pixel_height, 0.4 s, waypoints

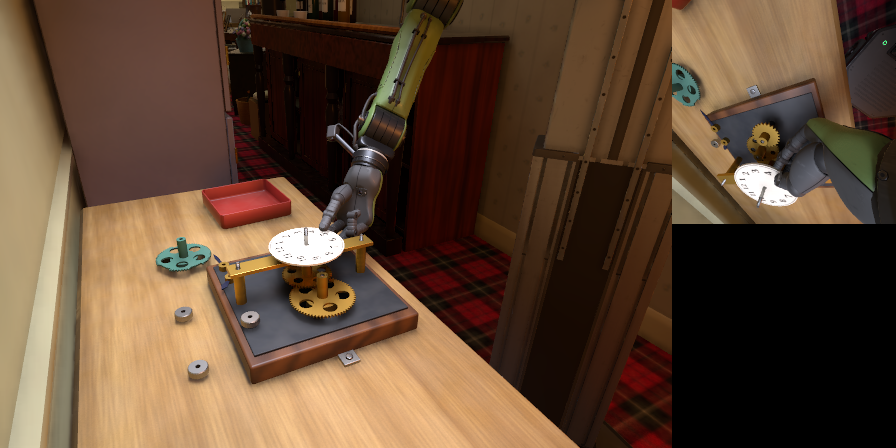R -14 326 634, -47 8 -88, 6 100 5, 1, tips 15 39 124, 24 54 126, 6 54 126, -10 43 55. Base. Camera 430, 0 44 90, 100 -1 0

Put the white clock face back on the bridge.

R324229103500500500513t500494500i500507499m500507499r500497507 B500500500
